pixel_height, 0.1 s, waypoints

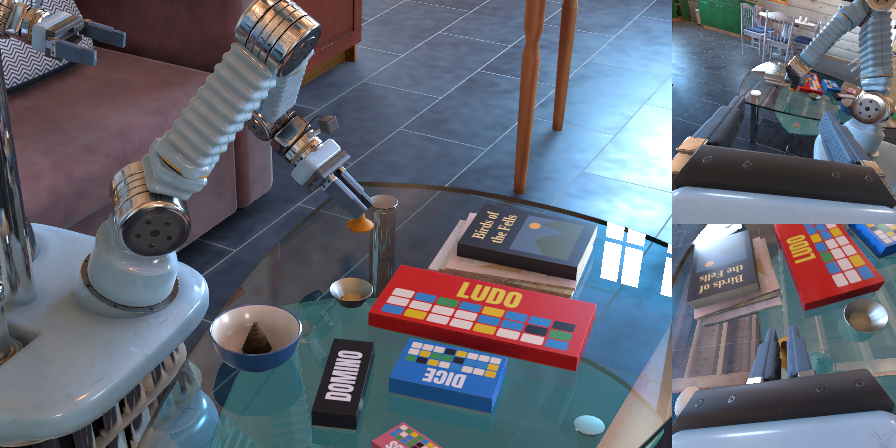R 42 889 1682, 70 60 -38, -48 0 -88, 14. L -419 696 1933, 93 16 -33, -34 -1 -94, 94. Camera 984, 0 48 88, 100 0 0

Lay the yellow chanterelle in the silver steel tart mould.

R359212095499511499498 L103047287500500500500
